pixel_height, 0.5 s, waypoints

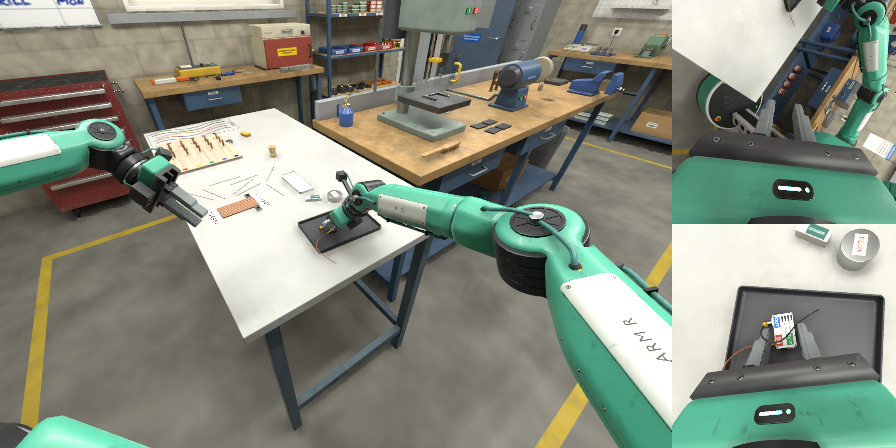R -9 537 659, -44 78 44, 69 -1 72, 40. L -286 351 457, 73 65 -19, 63 -76 -14, 27. Camera 563, 0 63 78, 100 0 0

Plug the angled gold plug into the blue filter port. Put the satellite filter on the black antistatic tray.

R342209102500500500500 L196215212
